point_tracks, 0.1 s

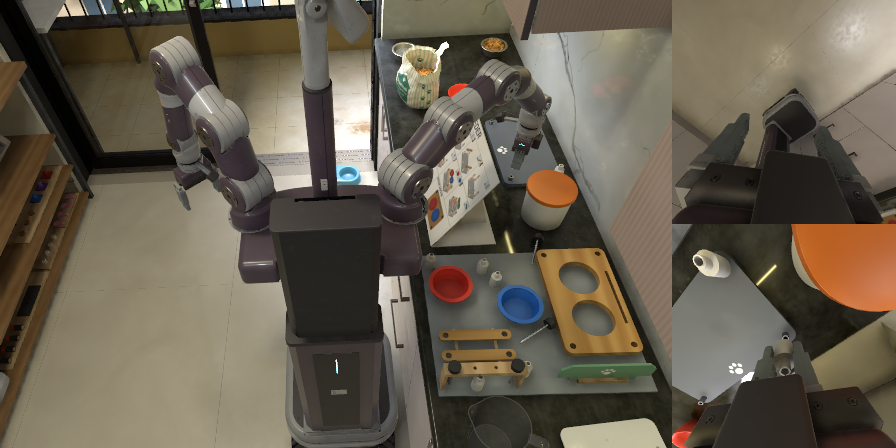R 566 -195 1651, 3 64 77, -47 69 -56, 27. L -391 -82 1543, 3 64 77, 75 -53 41, 94. Base. Camera 1260, -4 -64 -77
0: (526.3, 130.7, 1.559)
1: (518.9, 155.8, 1.664)
2: (514.7, 165.2, 1.638)
10: (190.8, 165.0, 1.451)
11: (217.2, 185.1, 1.566)
12: (183.9, 204.9, 1.520)
base: (0.000, 0.000, 0.000)

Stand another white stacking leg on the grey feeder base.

0: (522.9, 136.1, 1.574)
1: (514.9, 163.2, 1.672)
2: (513.0, 167.5, 1.660)
10: (190.9, 165.0, 1.451)
11: (217.2, 185.0, 1.566)
12: (184.0, 204.9, 1.520)
